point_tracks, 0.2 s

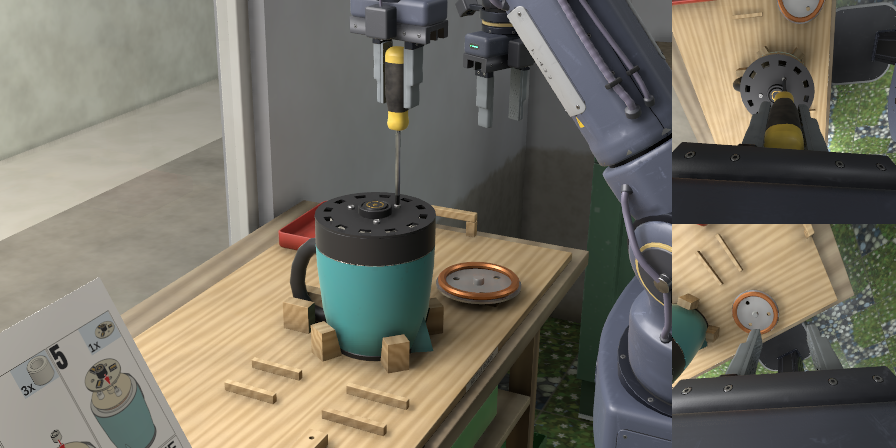R 236 -157 1436, 2 93 38, 81 -24 54, 50. L 76 -158 1220, 2 92 40, 78 23 -58, 29. Base. Camera 652, -2 -93 -38
0: (503.5, 30.1, 1.391)
1: (482.0, 118.1, 1.418)
2: (517.2, 109.5, 1.455)
10: (397.2, -5.7, 1.171)
11: (413.7, 96.8, 1.205)
12: (381.0, 90.4, 1.234)
base: (0.000, 0.000, 0.000)

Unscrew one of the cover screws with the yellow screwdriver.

0: (503.5, 29.9, 1.391)
1: (482.0, 117.9, 1.417)
2: (517.2, 109.3, 1.455)
10: (398.1, -1.8, 1.174)
11: (405.4, 97.7, 1.219)
12: (388.9, 97.3, 1.222)
